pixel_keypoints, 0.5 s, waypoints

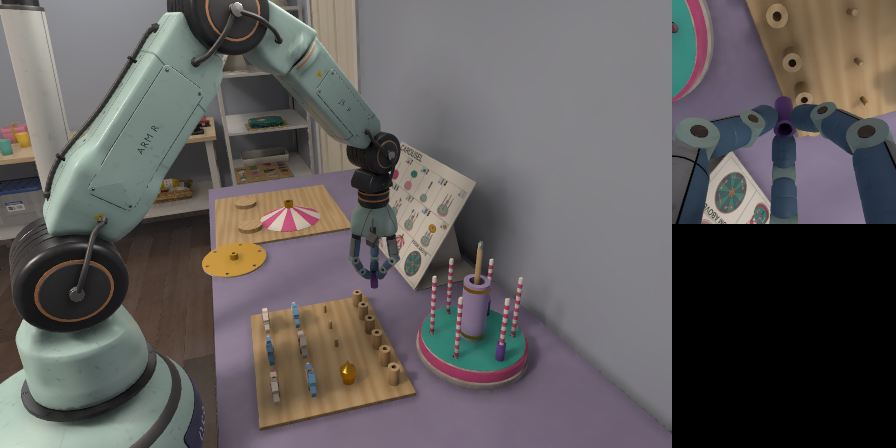R 78 95 884, 4 91 42, -81 -22 55, 13, tips 0 -14 147, 13 7 147, -12 7 147. Base. Camera 616, -5 -90 -42

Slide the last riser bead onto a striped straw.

R602450382604544392594538387t500502499i497499500m503498500 B500500500
